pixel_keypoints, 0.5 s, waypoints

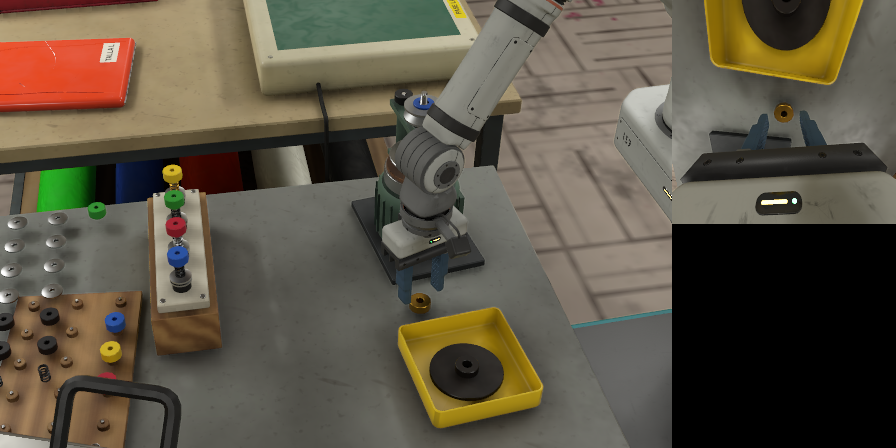R 121 90 1420, 1 77 64, -87 32 -37, 44. Base. Camera 1020, 0 -77 -64

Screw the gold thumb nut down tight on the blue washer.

R586517513600601512563623512
